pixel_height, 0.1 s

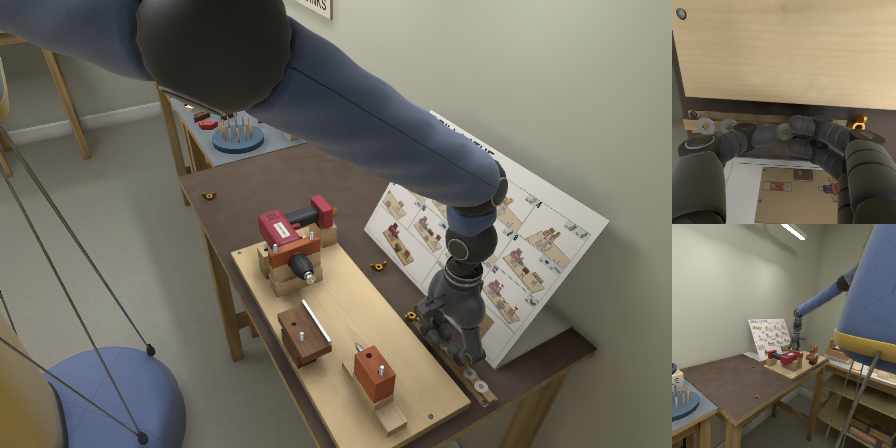R 208 734 549, 0 100 -1, -48 1 88, 11, tips 0 -19 158, 15 14 160, -15 15 160. Base. Camera 749, 0 63 78, 100 0 0

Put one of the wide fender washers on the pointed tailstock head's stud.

R444345012500500500499t500499500i500499500m500500500 B500500500
